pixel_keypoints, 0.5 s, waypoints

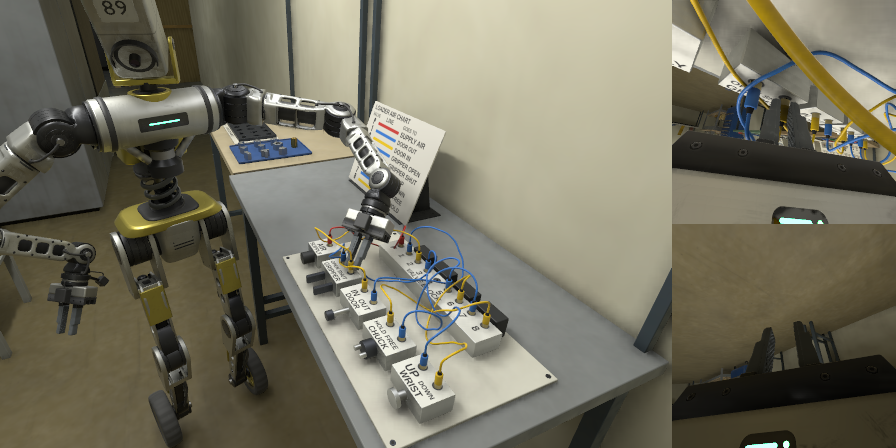R -731 287 1096, -10 99 -10, 98 9 -16, 26. L 40 92 945, -37 91 -15, 84 26 -48, 11. Base. Camera 1491, 0 -87 -49

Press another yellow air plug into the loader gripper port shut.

R240590499225654499239658499 L533492503519564507511560502 B500500500
